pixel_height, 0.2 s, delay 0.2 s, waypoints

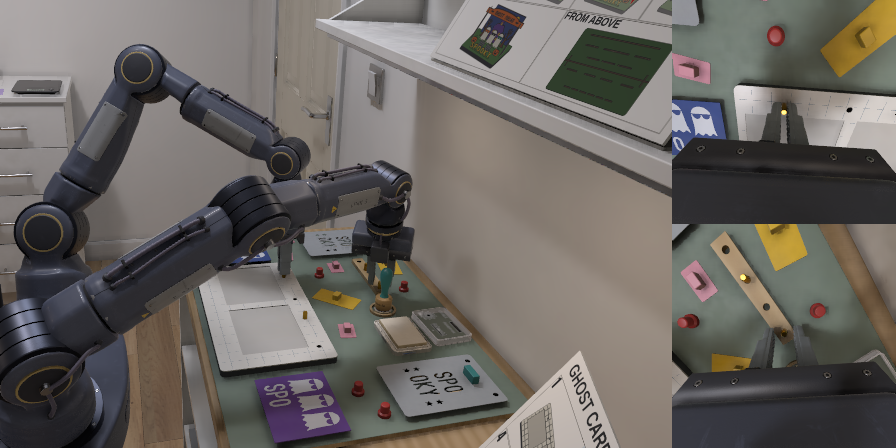R 127 586 1136, 5 97 25, 98 0 -21, 24. L -63 580 1151, 0 100 0, 30 0 -95, 7. Base. Camera 626, 3 39 92, 100 -7 0

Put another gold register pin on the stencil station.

R379279038499501500500 L283268041500498500499 B500501500
